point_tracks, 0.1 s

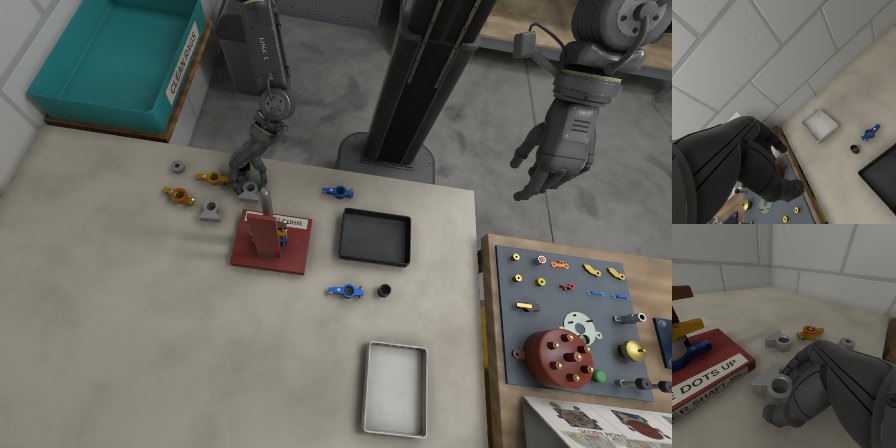R -201 -84 814, 7 84 54, -95 22 -21, 28, tips 13 11 104, 12 67 105, 5 37 62, -8 34 55, -18 33 50. L 254 -64 481, -11 39 91, 11 -91 40, 26, tips 12 -13 105, 13 -65 105, 5 -37 62, -9 -34 56, -18 -33 50. Base. Camera 748, 11 -39 -91
0: (238.0, 137.8, 0.749)
1: (259.6, 185.4, 0.819)
2: (239.0, 189.4, 0.809)
3: (0.013, 0.011, 0.104)
4: (0.012, 0.067, 0.105)
5: (0.005, 0.037, 0.062)
6: (-0.008, 0.034, 0.055)
7: (-0.018, 0.033, 0.050)
10: (583.4, 120.1, 0.372)
11: (515.9, 163.5, 0.490)
12: (519.2, 191.6, 0.472)
13: (0.012, -0.013, 0.105)
14: (0.013, -0.065, 0.105)
15: (0.005, -0.037, 0.062)
16: (-0.009, -0.034, 0.056)
17: (-0.018, -0.033, 0.050)
base: (0.000, 0.000, 0.000)

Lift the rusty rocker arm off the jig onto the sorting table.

0: (237.1, 134.6, 0.740)
1: (259.2, 183.1, 0.809)
2: (238.4, 187.1, 0.799)
4: (0.012, 0.066, 0.105)
10: (583.5, 120.1, 0.371)
11: (515.9, 163.4, 0.490)
12: (519.2, 191.5, 0.472)
16: (-0.009, -0.034, 0.055)
